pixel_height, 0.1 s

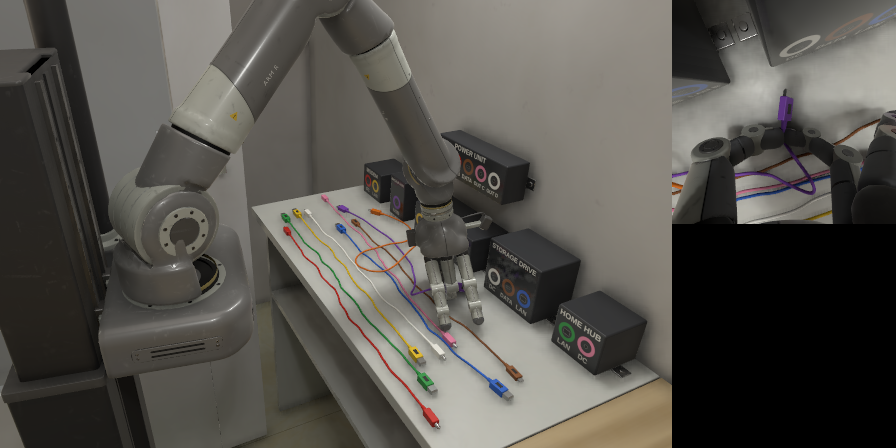R 229 640 911, 20 98 -4, 3 -4 -100, 0, tips 0 -11 155, 30 124 158, 0 6 158, -30 126 155. Camera 648, 0 47 88, 100 0 0

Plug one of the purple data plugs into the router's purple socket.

R449289017500506500501t500516490i500502498m500473479r500501499
